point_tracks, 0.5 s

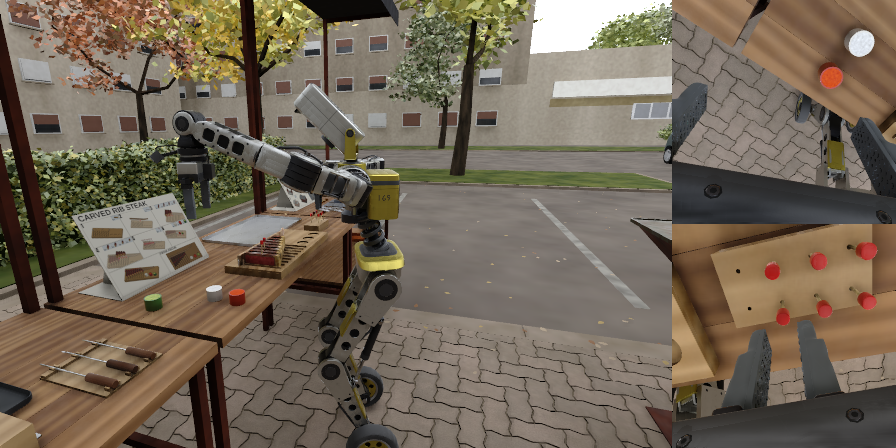R -89 -90 1867, 1 97 25, 29 -24 93, 22. L -348 -39 928, 1 97 26, -4 -26 97, 110. Base. Camera 518, -1 -97 -26
0: (317.0, 182.2, 1.837)
1: (316.2, 206.3, 1.848)
2: (318.9, 204.7, 1.886)
10: (193.1, 160.0, 0.897)
11: (206.0, 202.5, 0.991)
12: (189.7, 213.5, 0.865)
base: (0.000, 0.000, 0.000)

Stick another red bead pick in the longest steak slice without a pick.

0: (316.7, 187.1, 1.844)
1: (315.9, 211.2, 1.855)
2: (318.7, 209.4, 1.893)
10: (193.2, 159.9, 0.897)
11: (206.0, 202.4, 0.991)
12: (189.7, 213.4, 0.865)
